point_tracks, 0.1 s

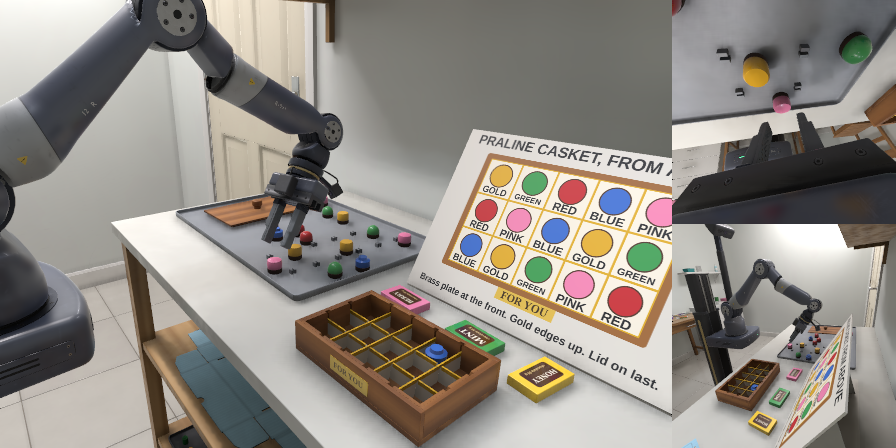R -109 28 880, -35 92 -17, 80 21 -56, 38. Base. Camera 393, 1 -94 -34
0: (300.1, 179.5, 0.900)
1: (265.4, 234.4, 0.896)
2: (288.3, 241.4, 0.864)
base: (0.000, 0.000, 0.000)

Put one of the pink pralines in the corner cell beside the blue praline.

0: (298.5, 189.0, 0.899)
1: (264.3, 244.3, 0.895)
2: (286.1, 251.3, 0.864)
